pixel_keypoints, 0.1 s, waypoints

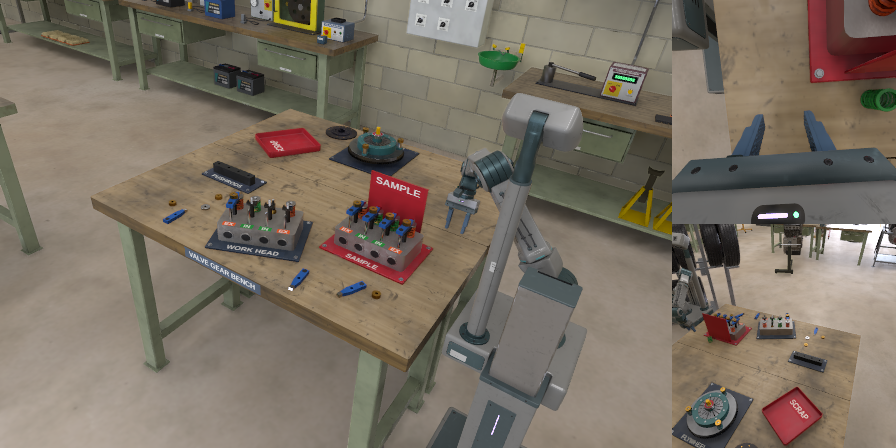R 438 14 1839, -21 93 30, -85 -33 42, 49. Base. Camera 2050, 6 -83 -55

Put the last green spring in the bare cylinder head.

R616453508615504508597495508 B500500499
